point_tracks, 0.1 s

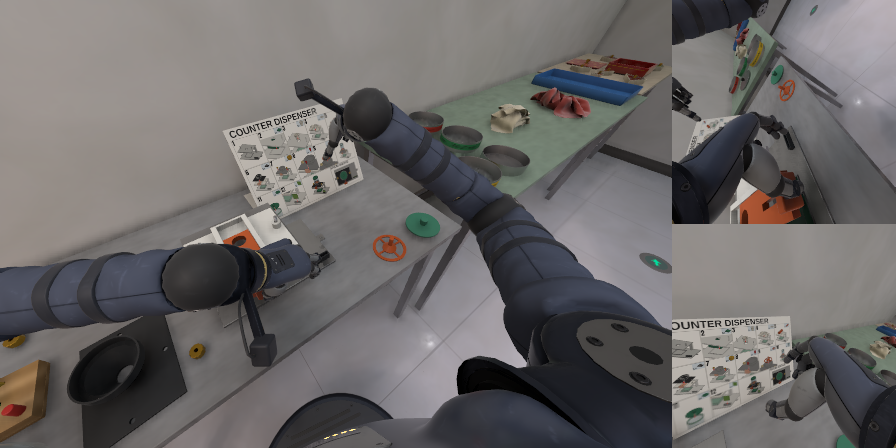R -13 -196 568, -36 34 87, 22 -88 43, 43, tips 15 7 124, 15 87 125, 6 44 74, -10 40 66, -22 39 59. L -88 116 464, -18 47 86, -81 43 -40, 76, tips 15 -1 124, 24 -92 125, 6 -92 125, -10 -40 66, -22 -40 59. Base. Head -21 47. Camera 567, 0 -68 -73
0: (350.4, 103.0, 0.464)
1: (326.7, 151.5, 0.555)
2: (332.8, 132.5, 0.582)
3: (0.015, 0.007, 0.124)
4: (0.015, 0.087, 0.125)
5: (0.006, 0.044, 0.074)
6: (-0.010, 0.040, 0.066)
7: (-0.022, 0.039, 0.059)
10: (291.6, 261.7, 0.361)
11: (267.7, 295.4, 0.445)
12: (311.0, 269.5, 0.484)
13: (0.015, -0.001, 0.124)
14: (0.024, -0.092, 0.125)
15: (0.006, -0.092, 0.125)
16: (-0.010, -0.040, 0.066)
17: (-0.022, -0.040, 0.059)
base: (0.000, 0.000, 0.000)
head: (-0.362, 0.818)

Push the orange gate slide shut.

0: (350.3, 103.0, 0.464)
1: (326.6, 151.5, 0.555)
2: (332.7, 132.5, 0.582)
4: (0.014, 0.087, 0.125)
5: (0.006, 0.044, 0.073)
7: (-0.021, 0.039, 0.059)
10: (286.4, 254.0, 0.371)
11: (263.9, 288.3, 0.455)
12: (306.7, 263.3, 0.494)
14: (0.024, -0.093, 0.125)
16: (-0.010, -0.040, 0.065)
17: (-0.021, -0.040, 0.059)
